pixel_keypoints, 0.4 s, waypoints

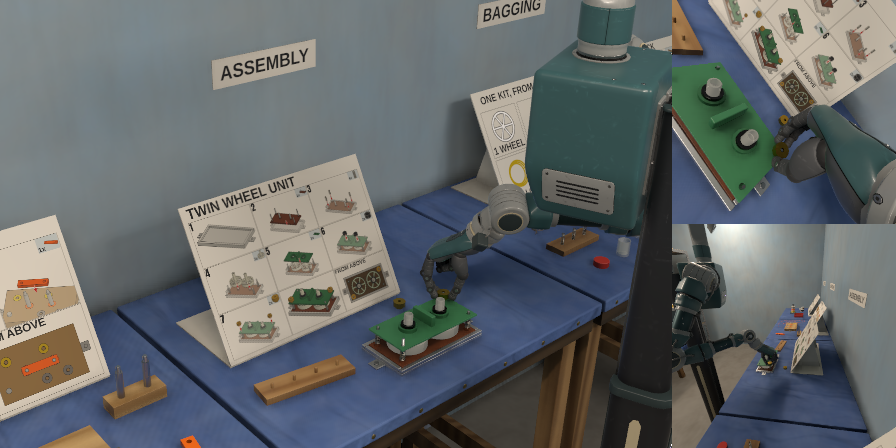R 210 132 1786, -2 90 44, -90 -21 39, 19, tips 14 30 125, 24 63 126, 6 65 126, -10 43 58, -22 41 52. Base. Camera 980, 1 -89 -45

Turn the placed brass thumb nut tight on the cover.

R609518500617598506595601494t500495500i500503500m500503500r500500500l500500500 B500500500
